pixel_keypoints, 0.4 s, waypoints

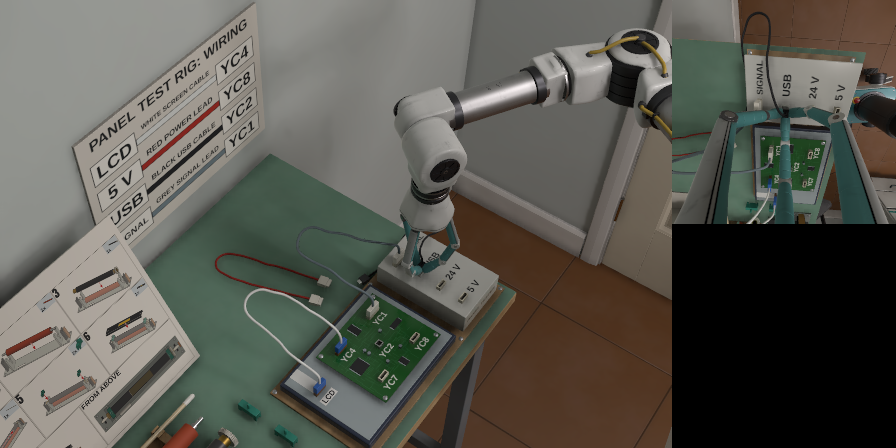R 141 70 1695, -1 60 80, 46 72 -53, 3, tips 0 -6 198, 7 8 199, -4 5 198. Base. Camera 1437, 0 -63 -78

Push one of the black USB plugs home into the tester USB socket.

R587501503571540511593586495t500531485i461472476m535477478
